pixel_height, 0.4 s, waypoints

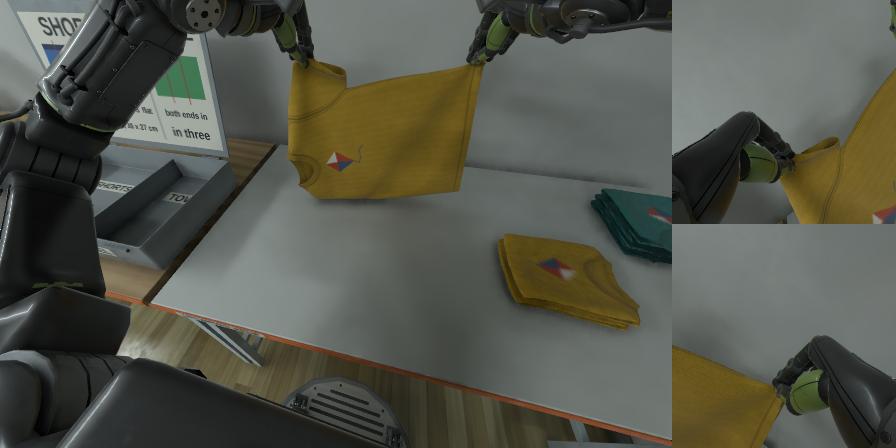R 257 92 506, 2 81 59, 3 -59 81, 0, tips 15 41 122, 21 48 125, 6 48 126, -12 47 122, -27 49 110. L -57 92 505, 25 80 54, -33 60 -73, 0, tips 15 -39 126, 22 -52 126, 6 -49 127, -12 -47 122, -27 -49 110. Base. Camera 460, 0 73 68, 100 0 0

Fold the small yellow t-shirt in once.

R475080335499500500500t504524487i498481491m499490494r500501500l500500500 L305078338499500500500t505461480i497521490m498511493r500499500l500500500 B500500500
